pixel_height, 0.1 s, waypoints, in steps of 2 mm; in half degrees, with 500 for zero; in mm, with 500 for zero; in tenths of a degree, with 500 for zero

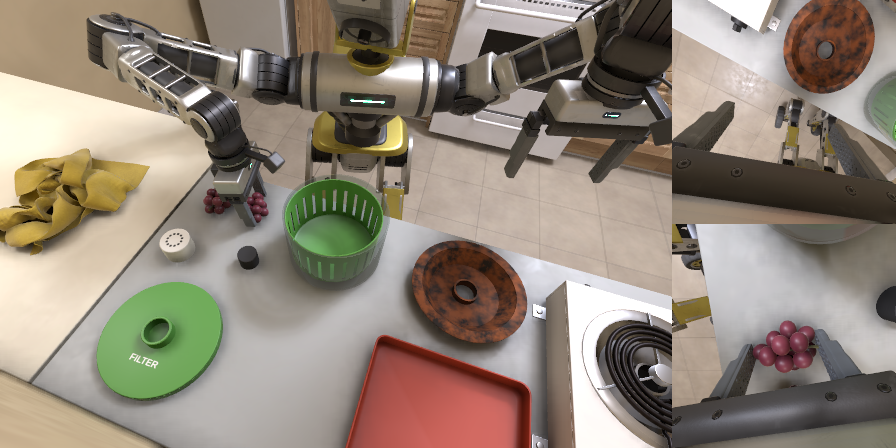R -151 540 459, 14 99 -2, -13 0 -99, 68. L 315 336 360, 0 100 0, -100 0 6, 110. Base. Camera 1415, 2 79 61, 100 -2 0

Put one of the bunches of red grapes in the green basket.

R252195453500500500499 L554169540 B500500500
